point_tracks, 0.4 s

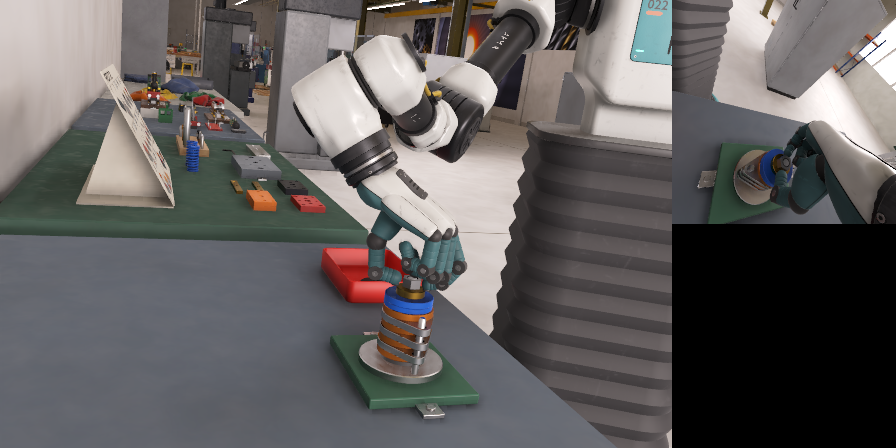R 83 74 692, -10 96 25, 97 15 -21, 12, tips 17 27 106, 18 64 108, 7 43 75, -9 40 66, -21 39 59. Base. Camera 333, 11 -96 -25
0: (424.6, 183.4, 0.663)
1: (396.0, 287.9, 0.696)
2: (424.4, 292.9, 0.689)
3: (0.017, 0.027, 0.106)
4: (0.018, 0.064, 0.108)
5: (0.007, 0.043, 0.075)
6: (-0.009, 0.040, 0.066)
7: (-0.021, 0.039, 0.059)
base: (0.000, 0.000, 0.000)

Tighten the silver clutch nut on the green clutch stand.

0: (422.9, 184.5, 0.664)
1: (399.3, 287.6, 0.702)
2: (417.3, 295.0, 0.685)
3: (0.018, 0.032, 0.106)
4: (0.018, 0.063, 0.108)
5: (0.006, 0.043, 0.075)
6: (-0.010, 0.040, 0.066)
7: (-0.021, 0.039, 0.060)
